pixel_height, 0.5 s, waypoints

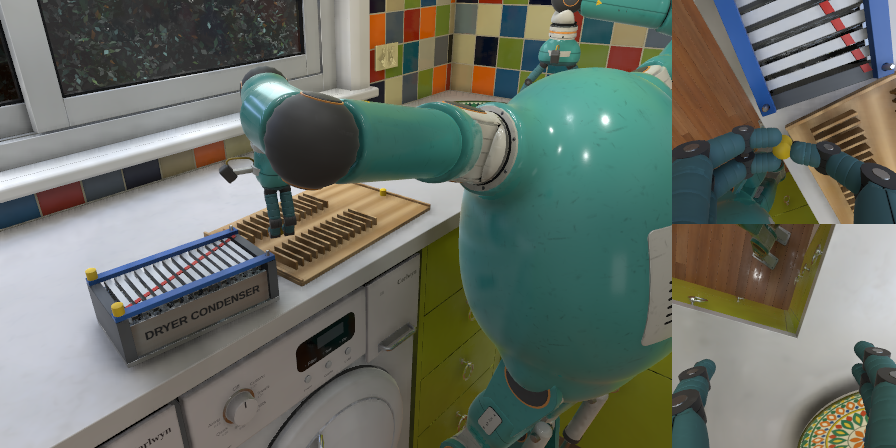R 516 324 1287, -1 100 0, -90 -1 43, 126, tips 0 -75 146, 12 74 147, -12 74 147. L -109 403 789, 1 100 0, -29 0 96, 6, tips 0 13 128, 12 -10 131, -12 -10 130. Base. Camera 525, -1 45 89, 100 3 0

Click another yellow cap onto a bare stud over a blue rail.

R551100201500500500500 L265241116499500501494t500495498i500506497m500505498
